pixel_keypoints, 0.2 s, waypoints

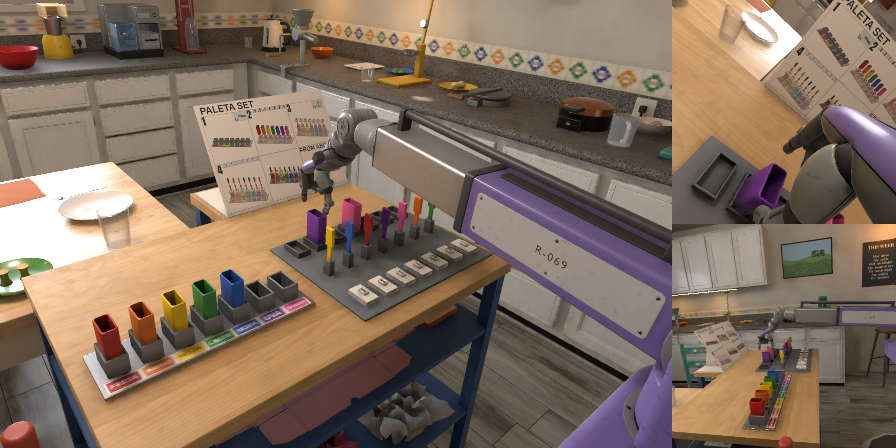R -48 -49 1108, -4 89 45, -65 -37 67, 38, tips 15 8 122, 15 86 123, 6 36 87, -9 32 78, -18 32 70. Base. Camera 589, 4 -89 -46

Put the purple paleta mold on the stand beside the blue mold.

R482394512488474515474462511t500500500i500499500m500500500r500500500l500500500 B500500500
